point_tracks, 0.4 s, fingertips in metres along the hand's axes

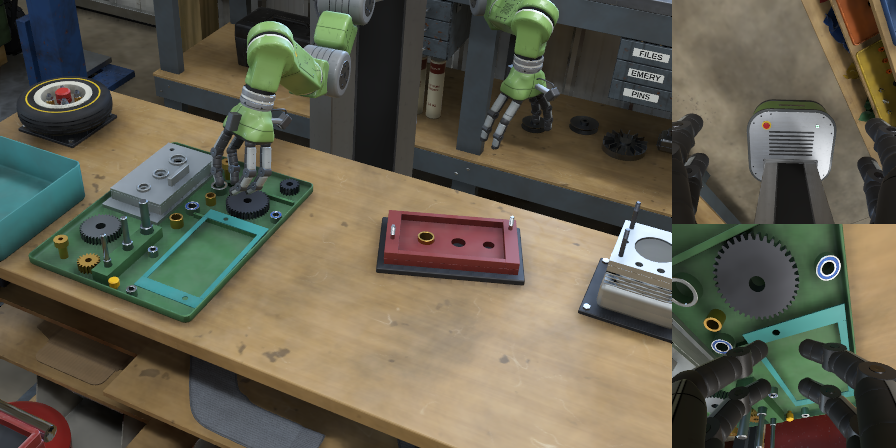R -183 -74 1589, -28 90 34, 69 44 -57, 24, tips 18 -20 147, 18 20 147, -18 20 147, -18 -20 147. L 389 -201 1883, -2 80 60, -84 31 -44, 126, tips 18 74 147, 18 -74 147, -18 -74 147, -18 74 147. Base. Camera 984, 2 -80 -60
0: (250.5, 120.2, 1.548)
1: (226.5, 177.1, 1.602)
2: (241.8, 187.1, 1.576)
3 thumb: (0.018, -0.020, 0.147)
4 index: (0.018, 0.020, 0.147)
5 middle: (-0.018, 0.020, 0.147)
6 ring: (-0.018, -0.020, 0.147)
10: (524.0, 79.3, 1.811)
11: (489.7, 138.5, 1.850)
12: (540.9, 120.8, 1.915)
13 thumb: (0.018, 0.074, 0.147)
14 index: (0.018, -0.074, 0.147)
15 middle: (-0.018, -0.074, 0.147)
16 ring: (-0.018, 0.074, 0.147)
base: (0.000, 0.000, 0.000)

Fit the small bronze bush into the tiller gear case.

0: (220.2, 112.9, 1.587)
1: (196.8, 166.4, 1.647)
2: (207.9, 177.3, 1.618)
5 middle: (-0.018, 0.019, 0.147)
6 ring: (-0.018, -0.019, 0.147)
